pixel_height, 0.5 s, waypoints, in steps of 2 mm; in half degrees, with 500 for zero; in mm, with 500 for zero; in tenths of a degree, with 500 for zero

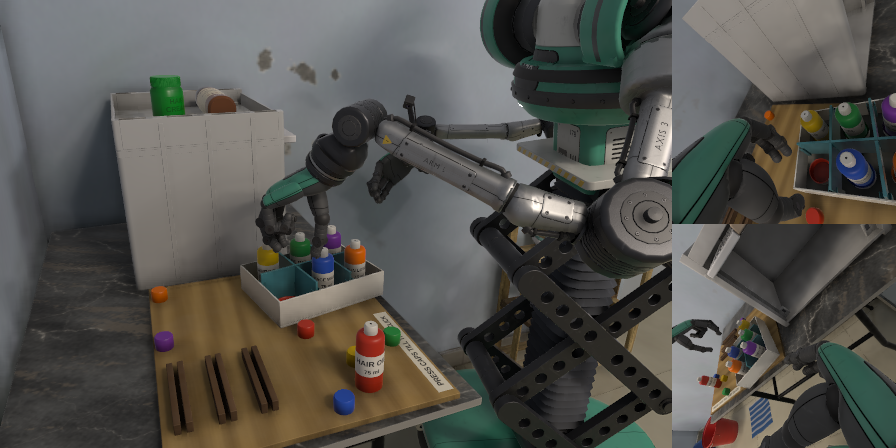R 141 312 1054, 12 20 -97, -93 37 -4, 96, tips 15 -12 123, 21 106 124, 4 106 125, -13 107 122, -28 104 102. L -55 309 698, 1 100 2, 90 0 -43, 45, tips 15 -17 124, 24 -77 126, 6 -77 125, -10 -40 66, -22 -39 59. Base. Camera 1146, 0 37 93, 100 -1 0

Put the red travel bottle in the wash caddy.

R399179417t500500500 L371305414497500500500t500500500i500500500m500500500r500500500l501500499 B500500500
